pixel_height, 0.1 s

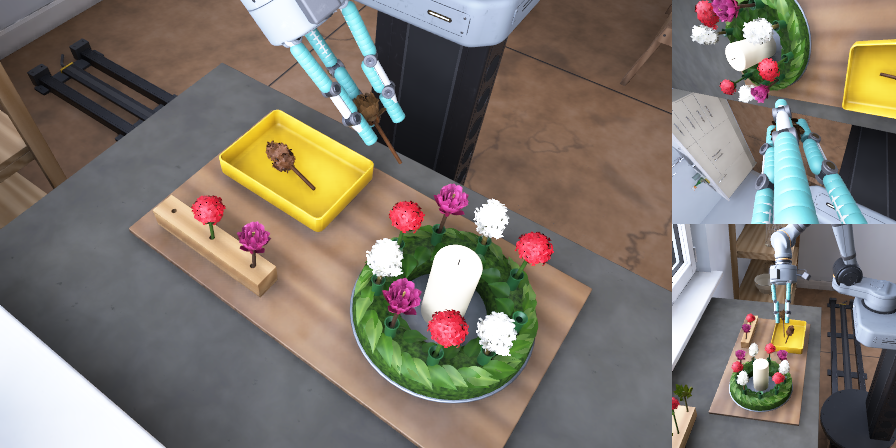R 52 462 490, 54 80 -26, -84 54 -6, 32. Camera 681, 1 81 59, 100 -1 0

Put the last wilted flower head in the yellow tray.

R343105206499510487497
